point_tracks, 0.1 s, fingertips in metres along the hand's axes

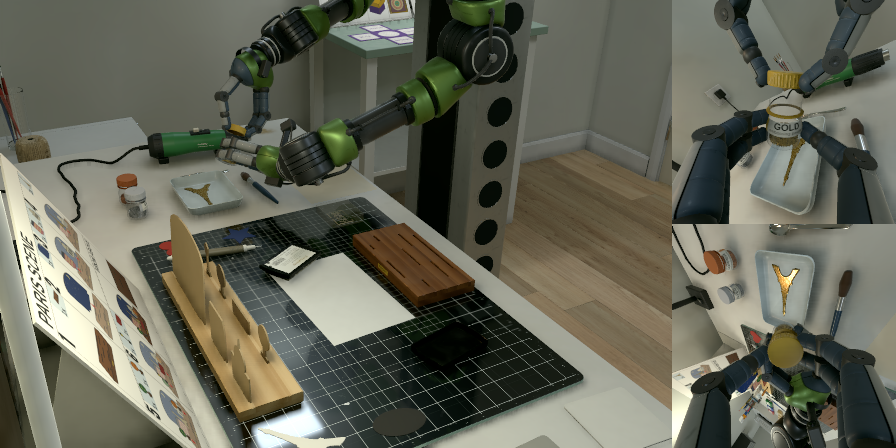R -192 -188 1402, -26 96 -9, 70 25 67, 28, tips 0 -23 144, 12 22 146, -12 22 146. L -200 -131 1391, -83 -18 53, 47 28 84, 29, tips 0 23 145, 12 -22 145, -12 -23 146. Base. Camera 634, 0 -88 -47
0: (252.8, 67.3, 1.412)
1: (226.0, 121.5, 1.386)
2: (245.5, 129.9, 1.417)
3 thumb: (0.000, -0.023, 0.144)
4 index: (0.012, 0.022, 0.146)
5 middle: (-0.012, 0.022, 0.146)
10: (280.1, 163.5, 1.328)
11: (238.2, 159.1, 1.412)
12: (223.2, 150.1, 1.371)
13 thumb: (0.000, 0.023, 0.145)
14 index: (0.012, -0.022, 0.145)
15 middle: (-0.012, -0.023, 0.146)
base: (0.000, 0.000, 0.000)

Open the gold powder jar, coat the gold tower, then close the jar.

0: (250.1, 52.7, 1.426)
1: (223.7, 106.3, 1.406)
2: (237.3, 112.9, 1.426)
3 thumb: (0.000, 0.003, 0.134)
4 index: (0.012, -0.001, 0.137)
5 middle: (-0.012, 0.000, 0.137)
10: (280.1, 163.4, 1.328)
11: (236.0, 157.6, 1.405)
12: (225.6, 151.4, 1.377)
13 thumb: (0.000, -0.005, 0.132)
14 index: (0.012, 0.000, 0.138)
15 middle: (-0.012, -0.001, 0.138)
